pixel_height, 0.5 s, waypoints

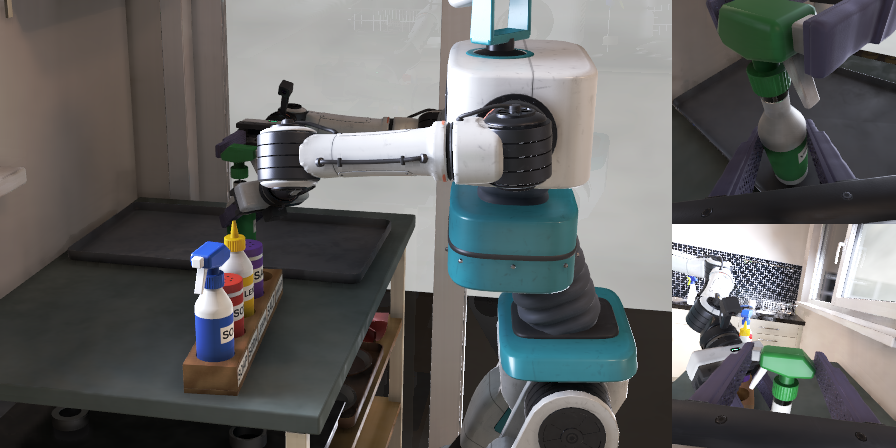R -172 479 1873, -31 1 -95, -95 -1 31, 78. L -180 607 1878, -45 53 72, 85 0 53, 52. Base. Camera 701, 0 31 95, 100 0 0

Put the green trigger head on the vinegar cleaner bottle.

R242153218499500500488 L239217094500501500488 B500500500
